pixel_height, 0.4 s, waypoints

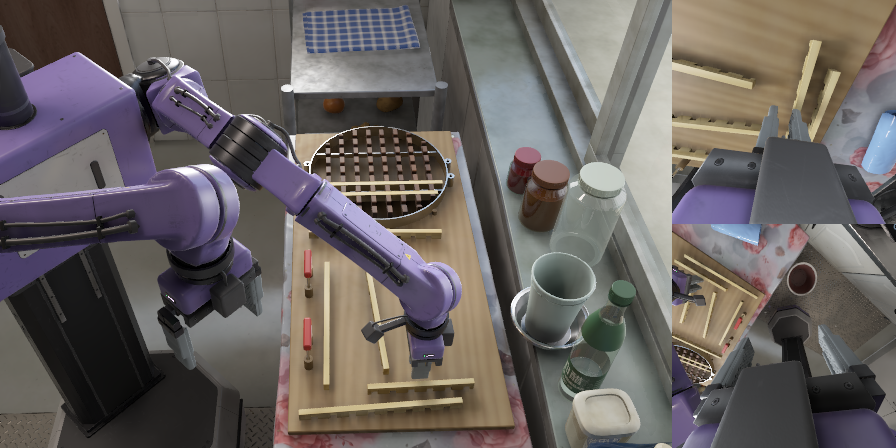R -147 683 474, 0 100 0, -69 0 -73, 94. L 133 1016 627, 0 100 1, 6 1 -100, 19. Base. Camera 1074, -1 73 69, 100 1 0

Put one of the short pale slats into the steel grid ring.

R218327391 L421377053499500500500 B500500500
